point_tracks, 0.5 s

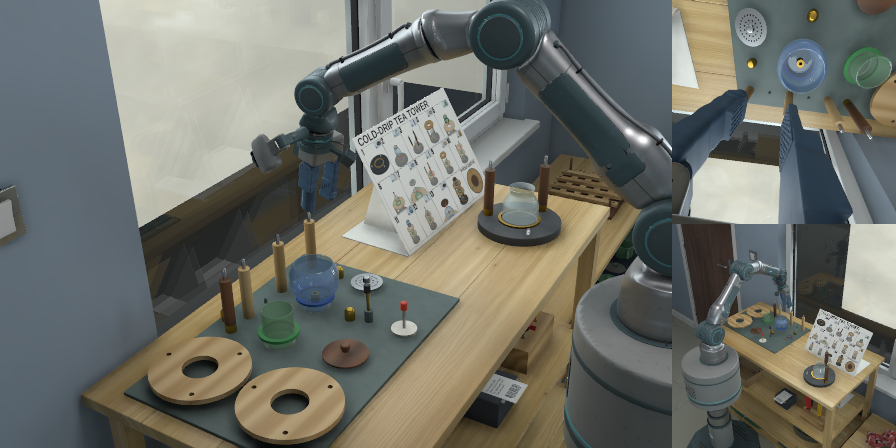R -52 -42 1633, -9 81 58, -68 37 -64, 42. Base. Camera 946, -4 -89 -46
0: (313.8, 150.6, 1.564)
1: (319.7, 196.8, 1.653)
2: (298.2, 207.8, 1.613)
base: (0.000, 0.000, 0.000)

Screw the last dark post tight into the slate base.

0: (259.0, 169.0, 1.508)
1: (247.9, 219.0, 1.585)
2: (250.5, 233.7, 1.531)
